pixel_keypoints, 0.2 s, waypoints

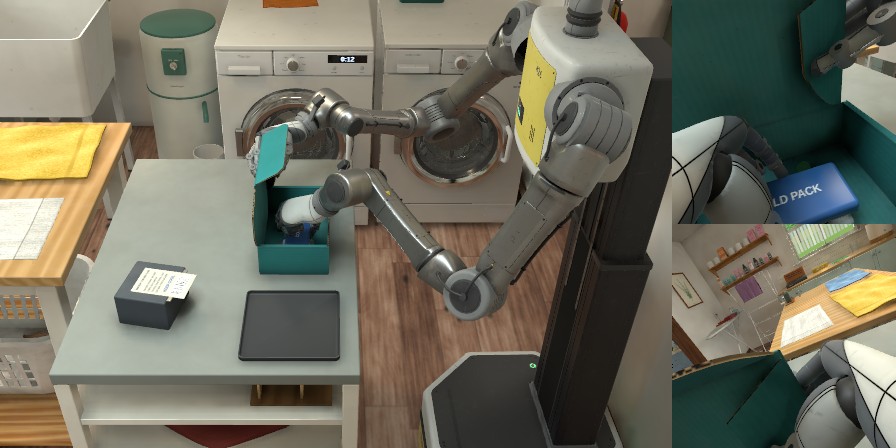R -167 -127 1753, -21 88 -42, -97 -14 18, 25, tips 14 21 134, 25 59 136, 6 66 136, -11 73 132. L -88 9 1757, -1 48 88, 100 0 1, 31, tips 13 -18 133, 18 -84 135, 7 -48 68, -11 -47 60. Base. Camera 1084, 0 -81 -59

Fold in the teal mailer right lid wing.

R440356501431420502424419500t503530492i497488493m500491496r500496499 L460470503470507502454507503t505466491i503534490m500501500r500501500 B500500500
